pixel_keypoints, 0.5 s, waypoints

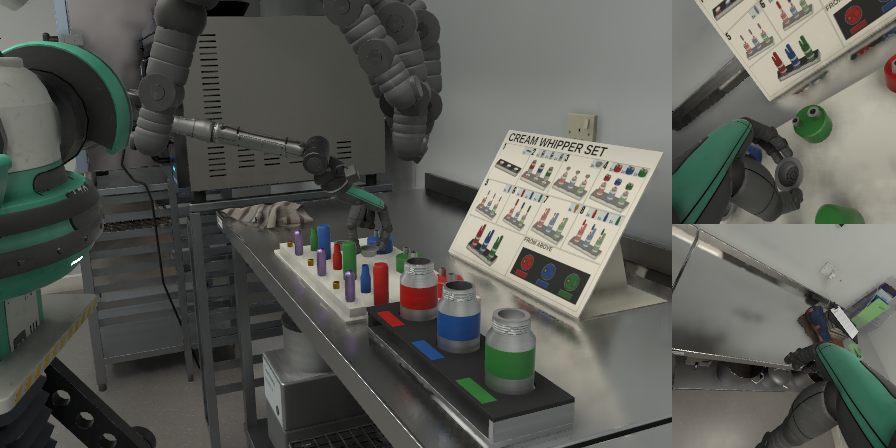R -27 -43 286, 3 97 24, 99 1 -14, 96, tips 15 -12 123, 21 106 124, 4 106 125, -13 107 122, -28 104 102. L 68 44 1313, 3 97 25, -87 15 -46, 37, tips 15 -20 124, 24 -72 126, 6 -72 125, -10 -41 61, -21 -40 55. Base. Camera 426, -3 -97 -25

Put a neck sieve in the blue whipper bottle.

R425065498 L543400415534497420554492414t500495499i500501500m500503499r500500500l500500500 B500500500
